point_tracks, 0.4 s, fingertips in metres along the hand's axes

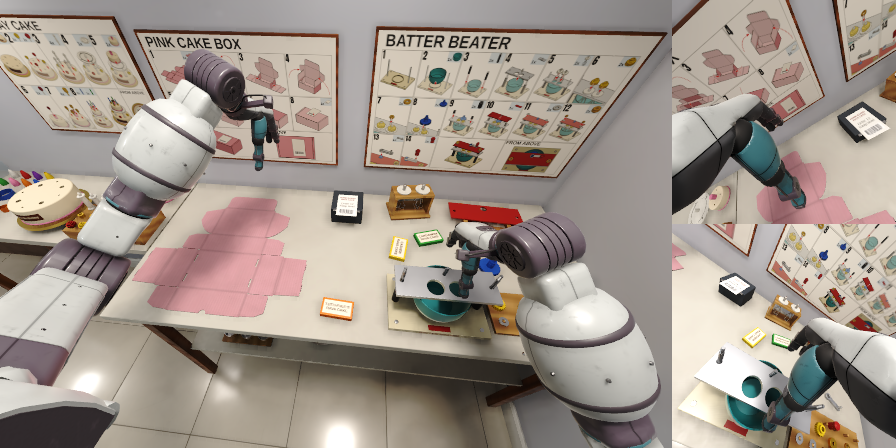R 297 100 638, 1 69 73, 9 -72 69, 85, tips 21 -14 152, 22 130 153, 9 54 95. L -199 -211 746, 0 68 73, -12 72 -68, 119, tips 21 13 152, 30 -130 154, 6 -130 154. Base. Camera 748, 0 -68 -73
0: (474.9, 231.1, 0.551)
1: (461.5, 282.7, 0.602)
2: (451.5, 246.9, 0.674)
3 thumb: (0.021, -0.014, 0.152)
4 index: (0.022, 0.130, 0.153)
5 middle: (0.009, 0.054, 0.095)
10: (256.3, 107.0, 0.659)
11: (257.8, 163.1, 0.699)
12: (272.4, 137.1, 0.793)
13 thumb: (0.021, 0.013, 0.152)
14 index: (0.030, -0.130, 0.154)
15 middle: (0.006, -0.130, 0.154)
base: (0.000, 0.000, 0.000)

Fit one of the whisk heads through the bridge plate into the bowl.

0: (474.0, 229.4, 0.554)
1: (460.2, 278.2, 0.610)
2: (451.3, 247.4, 0.673)
3 thumb: (0.021, -0.004, 0.153)
4 index: (0.022, 0.118, 0.155)
5 middle: (0.008, 0.054, 0.093)
10: (256.2, 107.0, 0.659)
11: (257.7, 163.0, 0.699)
12: (272.3, 137.1, 0.793)
